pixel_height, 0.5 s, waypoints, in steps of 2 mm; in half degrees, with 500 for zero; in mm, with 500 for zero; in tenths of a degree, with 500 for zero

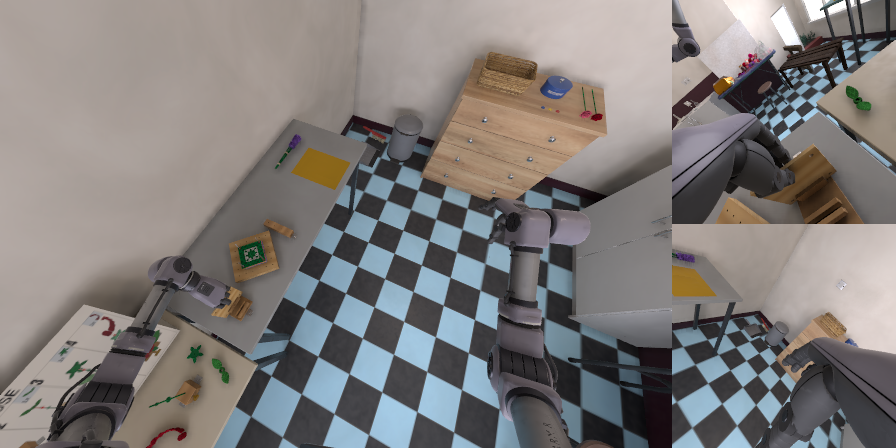R 476 629 312, 0 100 0, 13 0 99, 96, tips 15 -12 123, 26 105 124, 5 106 125, -16 106 122, -40 102 103. L -408 842 106, 0 100 0, -89 0 46, 0, tips 15 -40 124, 21 -54 125, 5 -54 125, -11 -40 60, -27 -38 55. Base. Camera 1748, 0 90 44, 100 0 0

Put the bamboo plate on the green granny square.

R487222560 L216296477508504507500t504472487i499514494m500514493r500499497l500498496 B500500500
